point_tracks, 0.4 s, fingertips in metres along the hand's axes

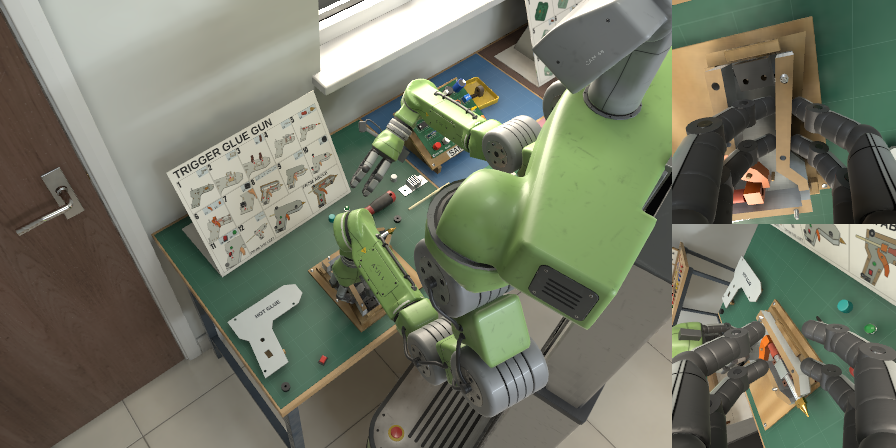R 61 -93 1453, -56 82 15, 0 -18 98, 29, tips 19 -23 146, 18 23 147, -18 22 146, -18 -22 146. L 41 158 1392, 1 58 82, -91 35 -23, 9, tips 18 12 147, 18 -13 147, -18 -13 147, -18 12 146. Base. Camera 2009, 0 -58 -81
0: (387.6, 144.1, 1.435)
1: (360.3, 186.2, 1.429)
2: (359.5, 183.9, 1.477)
3 thumb: (0.019, -0.023, 0.146)
4 index: (0.018, 0.023, 0.147)
5 middle: (-0.018, 0.022, 0.146)
6 ring: (-0.018, -0.022, 0.146)
10: (353.2, 263.4, 1.294)
11: (346.9, 292.3, 1.389)
12: (358.0, 287.6, 1.396)
13 thumb: (0.018, 0.012, 0.147)
14 index: (0.018, -0.013, 0.147)
15 middle: (-0.018, -0.013, 0.147)
16 ring: (-0.018, 0.012, 0.146)
base: (0.000, 0.000, 0.000)

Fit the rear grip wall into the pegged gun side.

0: (387.6, 144.0, 1.435)
1: (360.3, 186.1, 1.429)
2: (359.4, 183.8, 1.478)
3 thumb: (0.019, -0.022, 0.146)
4 index: (0.018, 0.023, 0.146)
5 middle: (-0.018, 0.023, 0.146)
6 ring: (-0.018, -0.023, 0.146)
10: (353.3, 263.4, 1.295)
11: (345.0, 293.2, 1.388)
12: (360.0, 286.9, 1.397)
13 thumb: (0.018, 0.018, 0.147)
14 index: (0.018, -0.018, 0.147)
15 middle: (-0.018, -0.018, 0.147)
16 ring: (-0.018, 0.017, 0.147)
